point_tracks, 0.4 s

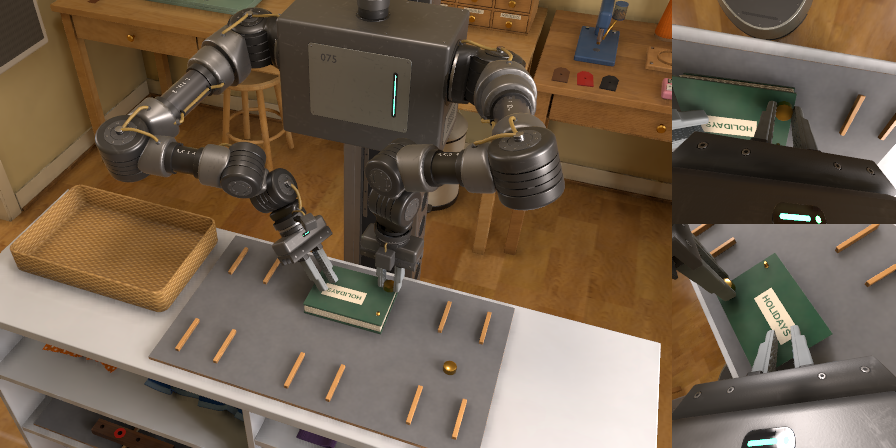R -19 113 1388, 49 85 18, -66 50 -57, 20. L 106 115 1380, 1 75 66, 90 28 -33, 22. Base. Camera 1053, -1 -75 -66
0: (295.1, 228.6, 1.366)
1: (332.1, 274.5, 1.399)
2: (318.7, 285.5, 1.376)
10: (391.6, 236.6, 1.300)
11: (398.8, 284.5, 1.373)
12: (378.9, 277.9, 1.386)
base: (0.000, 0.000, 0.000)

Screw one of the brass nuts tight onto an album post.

0: (295.1, 229.6, 1.367)
1: (331.7, 275.5, 1.401)
2: (318.4, 286.4, 1.378)
10: (391.7, 237.3, 1.300)
11: (401.8, 279.9, 1.383)
12: (375.7, 284.0, 1.375)
